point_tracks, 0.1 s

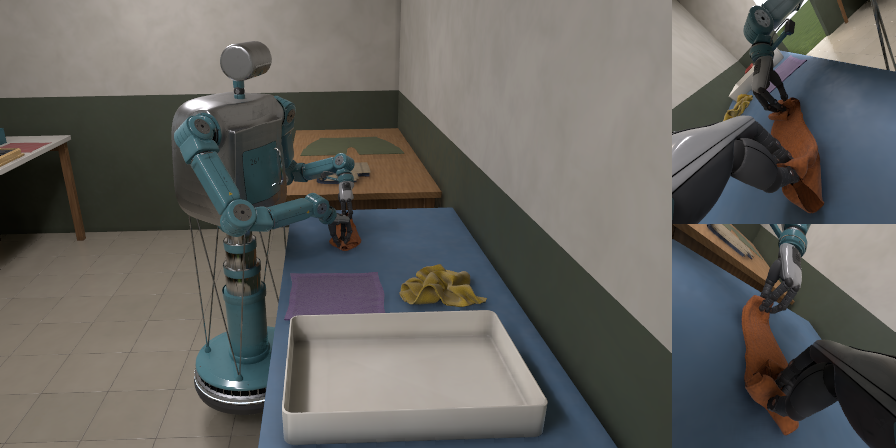R 20 62 1935, 12 88 46, 70 -41 59, 8, tips 15 31 125, 21 55 126, 4 53 125. L 37 -27 2104, 2 95 31, -15 -30 94, 0, tips 15 -36 125, 21 -51 126, 2 -49 125. Base. Camera 791, -2 -93 -37
0: (336.6, 210.7, 1.879)
1: (337.9, 241.8, 1.926)
2: (343.3, 238.6, 1.943)
3: (0.015, 0.031, 0.125)
4: (0.021, 0.055, 0.126)
5: (0.004, 0.053, 0.125)
10: (343.8, 186.6, 2.066)
11: (343.9, 215.5, 2.113)
12: (344.7, 217.0, 2.094)
13: (0.015, -0.036, 0.125)
14: (0.021, -0.051, 0.126)
15: (0.002, -0.049, 0.125)
base: (0.000, 0.000, 0.000)

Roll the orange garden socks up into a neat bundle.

0: (336.4, 211.8, 1.880)
1: (338.2, 242.5, 1.929)
2: (342.1, 240.2, 1.941)
3: (0.015, 0.034, 0.124)
4: (0.021, 0.054, 0.125)
5: (0.004, 0.048, 0.125)
10: (343.9, 186.7, 2.066)
11: (344.0, 215.5, 2.113)
12: (344.8, 217.0, 2.094)
13: (0.019, -0.071, 0.108)
14: (0.019, -0.027, 0.114)
15: (0.005, -0.040, 0.120)
